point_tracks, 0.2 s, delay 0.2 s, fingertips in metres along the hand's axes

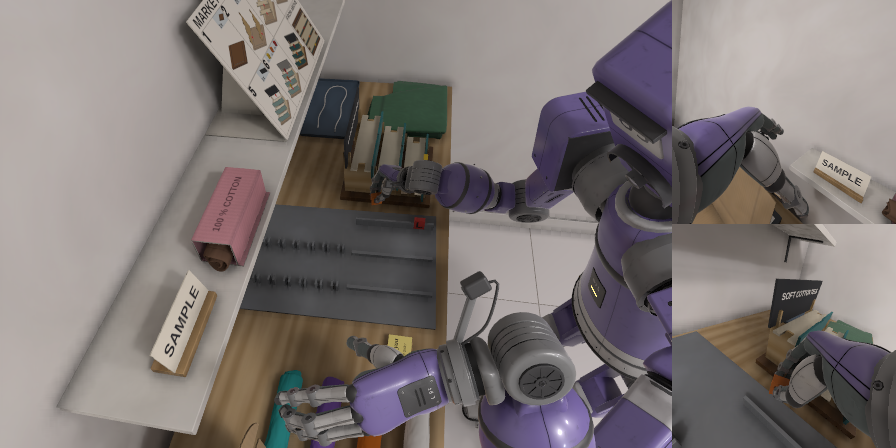R 113 -79 1240, -32 59 75, -18 -81 56, 8, tips 15 34 124, 24 57 125, 6 57 125, -10 42 56. L -14 170 519, -70 6 71, 65 -37 67, 96, tips 15 12 123, 21 -106 124, 4 -106 125, -13 -107 122. Base. Camera 1026, -5 -63 -77
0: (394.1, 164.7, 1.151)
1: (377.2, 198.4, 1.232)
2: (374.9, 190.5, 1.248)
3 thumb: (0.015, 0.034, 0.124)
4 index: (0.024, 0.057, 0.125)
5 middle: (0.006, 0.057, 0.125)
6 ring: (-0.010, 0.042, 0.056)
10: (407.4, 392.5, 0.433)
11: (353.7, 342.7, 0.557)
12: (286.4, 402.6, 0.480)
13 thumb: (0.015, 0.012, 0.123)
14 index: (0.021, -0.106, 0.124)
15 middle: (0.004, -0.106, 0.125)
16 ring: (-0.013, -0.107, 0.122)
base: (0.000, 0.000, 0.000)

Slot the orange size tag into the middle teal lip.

0: (400.5, 141.9, 1.147)
1: (385.1, 179.2, 1.224)
2: (381.3, 174.3, 1.234)
3 thumb: (0.017, 0.050, 0.119)
4 index: (0.022, 0.048, 0.122)
5 middle: (0.005, 0.048, 0.121)
10: (407.5, 392.2, 0.433)
11: (353.7, 342.5, 0.557)
12: (286.5, 402.4, 0.480)
